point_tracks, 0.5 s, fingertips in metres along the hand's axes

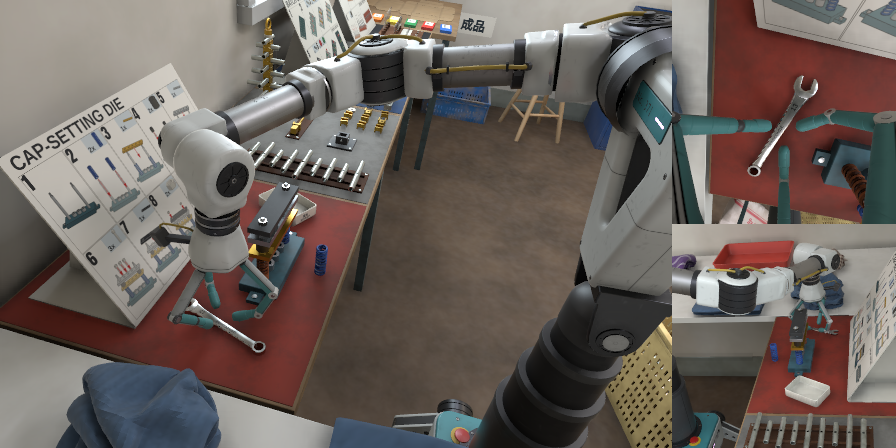R -187 165 760, -12 81 57, 53 -43 73, 36, tips 0 -25 168, 21 12 168, -21 12 168. Base. Camera 597, 9 -79 -60
0: (218.2, 268.9, 0.692)
1: (207.2, 335.6, 0.739)
2: (231.7, 315.1, 0.780)
3 thumb: (0.000, -0.025, 0.168)
4 index: (0.021, 0.012, 0.168)
5 middle: (-0.021, 0.012, 0.168)
base: (0.000, 0.000, 0.000)

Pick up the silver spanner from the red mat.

0: (218.5, 275.7, 0.700)
1: (207.5, 341.1, 0.747)
2: (231.7, 320.6, 0.788)
3 thumb: (0.000, -0.024, 0.167)
